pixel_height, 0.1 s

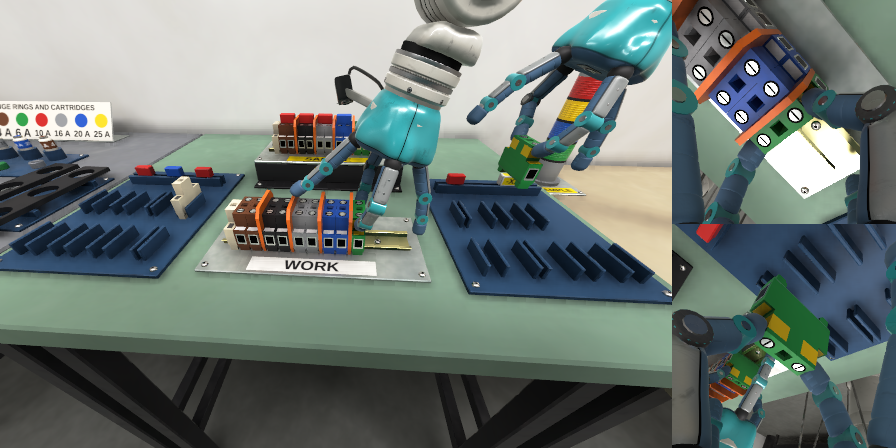R 231 90 293, -34 94 3, -7 1 -100, 33, tips 0 -22 121, 76 0 122, 0 24 122, -75 0 122. L 31 158 247, -31 95 0, 6 2 100, 34, tips 0 23 121, 79 0 121, 0 -25 122, -76 0 122. Base. Head 7 36. Camera 206, 0 59 81, 100 0 0

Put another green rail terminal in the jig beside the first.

R530139116500500500486t500532477i500500500m500456463r500500500 L361209048500500500503t500502500i502500499m500497500r500500500 B500500500
